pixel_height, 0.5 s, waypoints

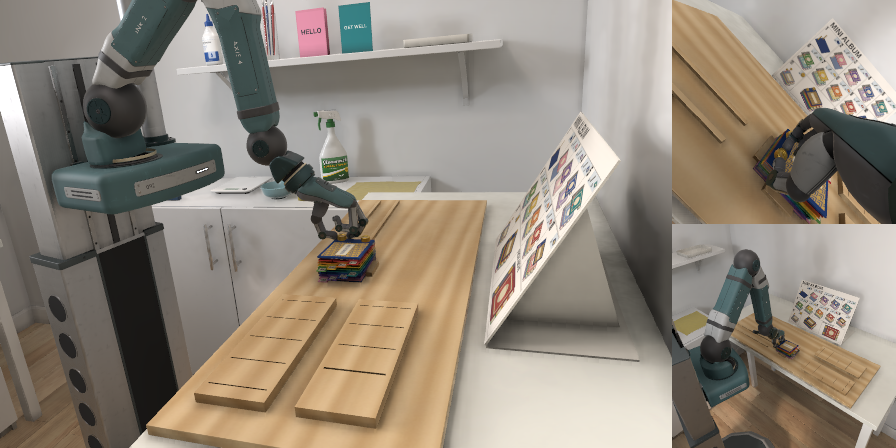R -19 358 977, 5 100 -2, 98 -6 -20, 8, tips 19 31 106, 18 63 108, 7 45 69. Base. Camera 414, -3 31 95, 100 9 0

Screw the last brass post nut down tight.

R341240056500500500494t488504500i511494500m500500499 B500500500
